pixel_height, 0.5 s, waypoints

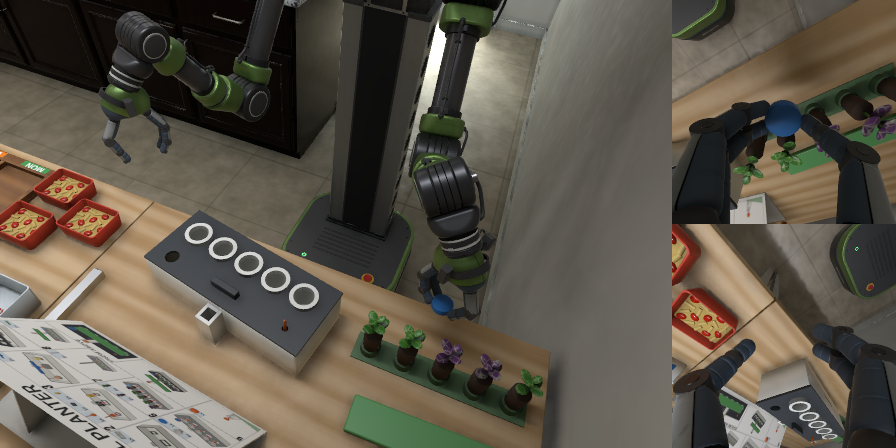R -381 638 749, 8 99 -11, 83 -1 56, 60, tips 0 -39 145, 12 38 146, -12 38 146. L 225 658 402, 1 100 0, 59 -1 -80, 29, tips 0 24 145, 12 -22 147, -12 -22 146. Base. Camera 788, 4 75 66, 100 -6 0

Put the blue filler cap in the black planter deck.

R143149150500500500501t500500500i500500500m500501500 L364273164501521500485t500490497i500510497m500506498 B500500500
